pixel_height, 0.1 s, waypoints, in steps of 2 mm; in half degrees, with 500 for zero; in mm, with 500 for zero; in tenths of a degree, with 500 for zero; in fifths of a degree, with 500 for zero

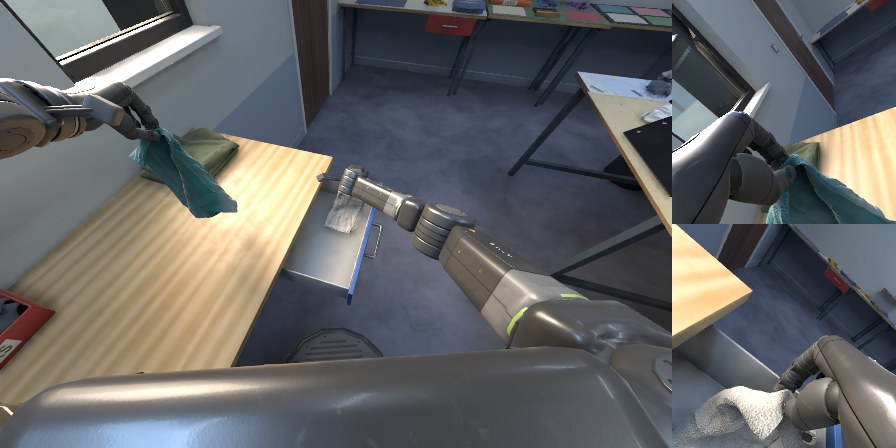R 64 647 616, 4 97 22, 20 -22 95, 0, tips 5 41 122, 18 52 125, 4 59 127, -13 52 122, -28 50 109. L -349 260 381, -2 93 38, 5 38 -92, 0, tips 17 -46 122, 16 -60 126, 4 -57 125, -13 -50 122, -28 -53 109. Base. Head -3 55. Camera 1428, 0 83 56, 100 0 0

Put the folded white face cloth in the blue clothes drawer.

R351185386500500500500t515530485i501483492m500487493r501494497l500501500 L152133584t503475486i503523491m500509495r500499500l500499500 B500500500 E502500
